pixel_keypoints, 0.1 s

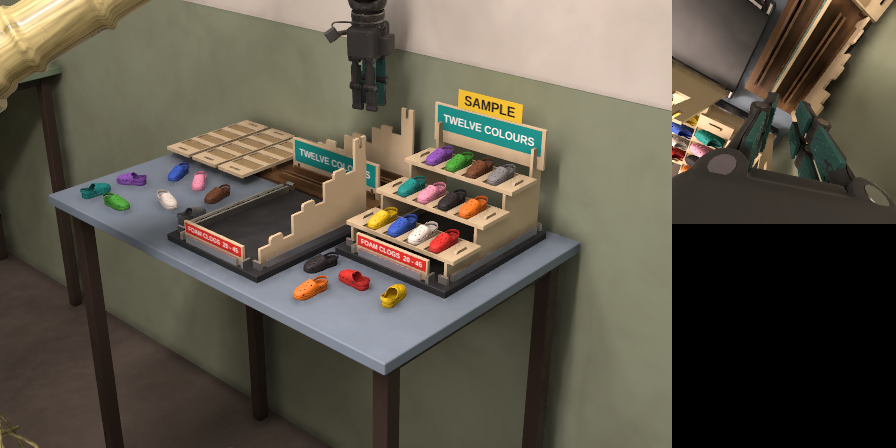R 65 -246 1886, 3 89 45, 47 -41 78, 26. Base. Camera 793, -2 -90 -43

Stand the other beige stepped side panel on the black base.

R535227517530319518543309516 B500500500
